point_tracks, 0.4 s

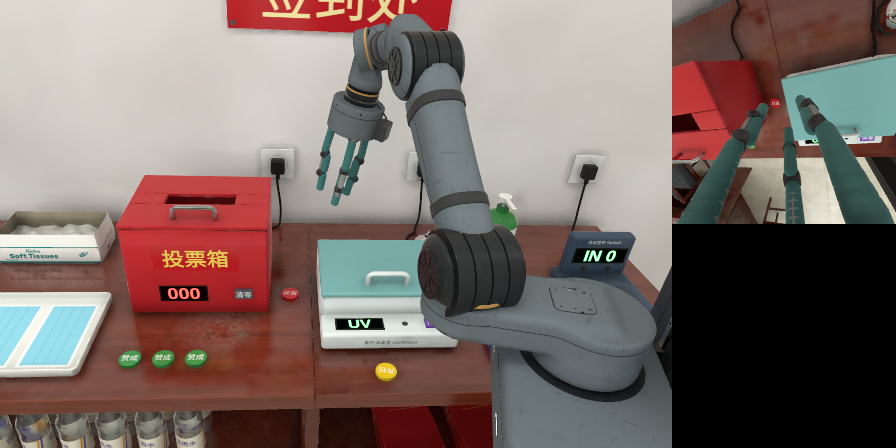R -2 -70 1095, -24 81 53, 81 -13 57, 51. Camera 736, 5 -86 -51
0: (348.5, 137.3, 1.031)
1: (319.8, 190.8, 1.075)
2: (347.5, 187.5, 1.115)

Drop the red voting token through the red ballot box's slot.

0: (317.7, 175.0, 1.035)
1: (296.2, 229.3, 1.081)
2: (327.3, 224.8, 1.111)
